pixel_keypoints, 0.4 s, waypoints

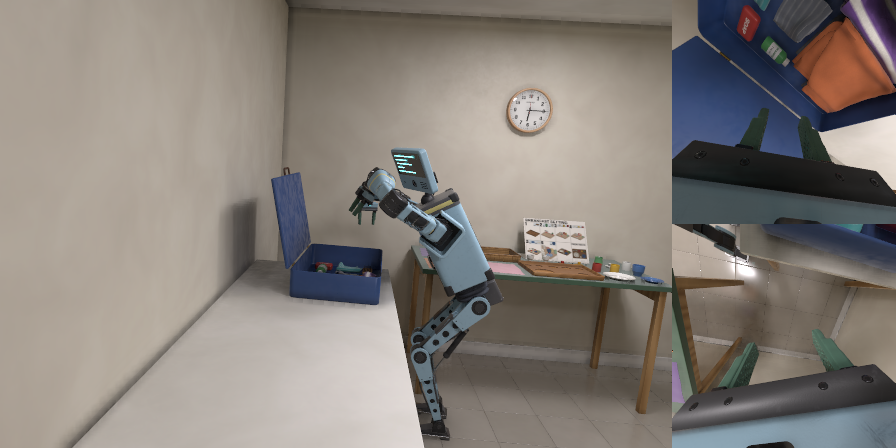R 179 -8 2805, -6 99 15, -93 0 -36, 76. L 84 -62 2325, -58 80 17, 30 40 -87, 42. Base. Camera 662, 6 -99 -16

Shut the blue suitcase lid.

R531466500 L531442491513468491513464494 B500500500
